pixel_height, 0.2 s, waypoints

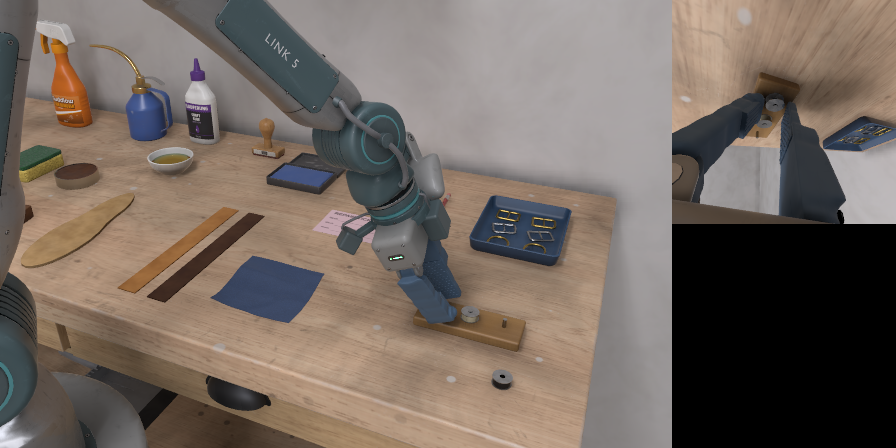R 135 461 644, 45 89 10, 25 -24 94, 26. Camera 493, 0 49 87, 100 1 0

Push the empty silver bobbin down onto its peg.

R444294031500500500507
